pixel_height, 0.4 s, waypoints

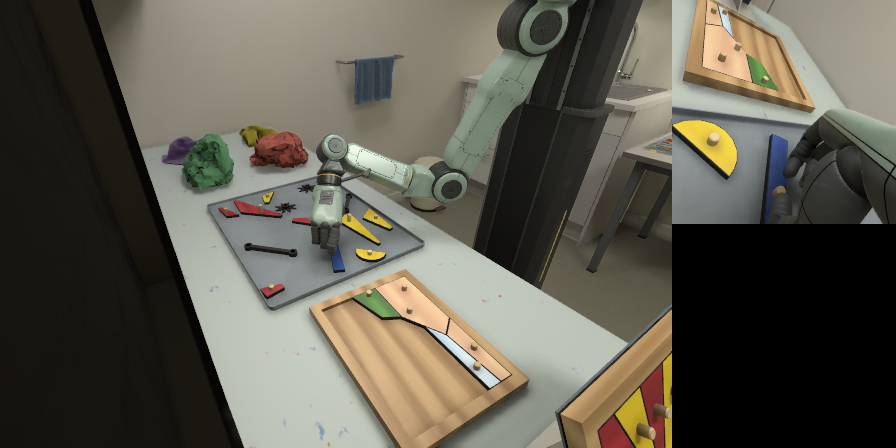R -16 544 756, 0 100 -3, -15 -3 -99, 10, tips 22 36 128, 23 77 130, 8 52 89, -13 48 79. Base. Camera 566, -1 53 85, 100 2 0

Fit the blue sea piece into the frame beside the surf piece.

R332250011500500500499t500500500i500500500m500500500r500500500 B500500500
